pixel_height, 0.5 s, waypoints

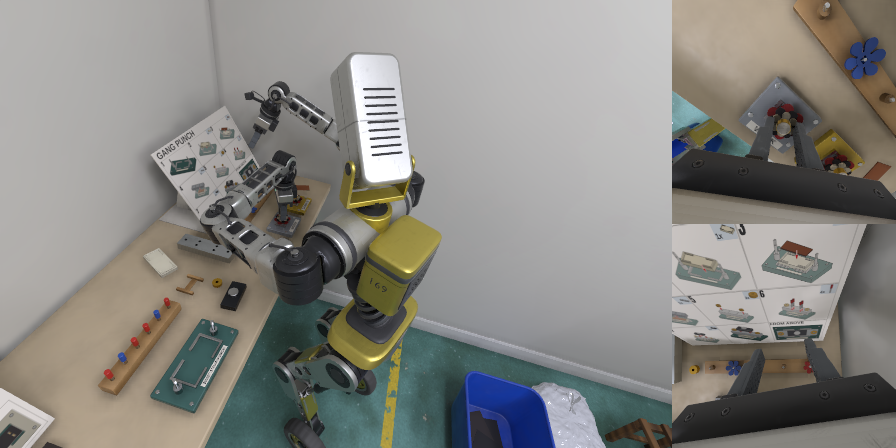R -227 582 1093, -42 91 3, 8 0 100, 56. L -93 731 866, 0 100 0, -28 0 96, 28. Base. Camera 787, 9 65 75, 99 -13 0

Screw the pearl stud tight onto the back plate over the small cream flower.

R254139204 L282213055500454500500 B500500500
